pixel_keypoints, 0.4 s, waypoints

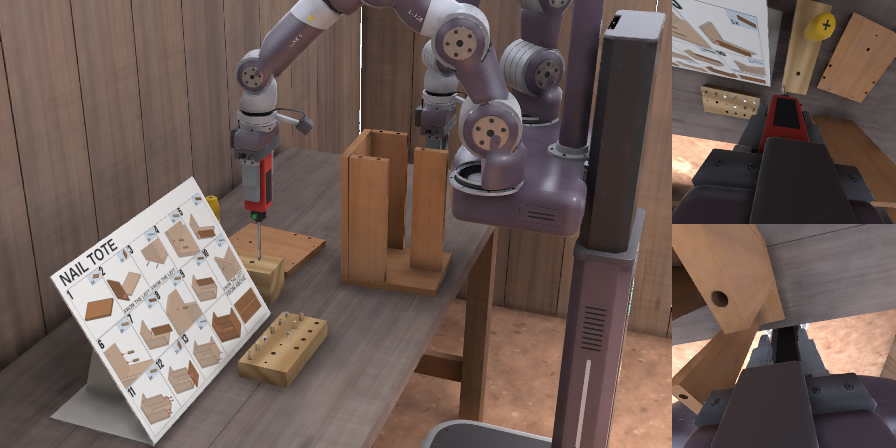R 207 -126 1905, -1 91 42, 36 -39 85, 39. L -144 -65 1706, -2 90 44, 33 -40 85, 46. Base. Camera 1663, 0 -91 -42

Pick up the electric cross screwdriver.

R602324500595415500602401500 L442403432449490432435509435 B500500500
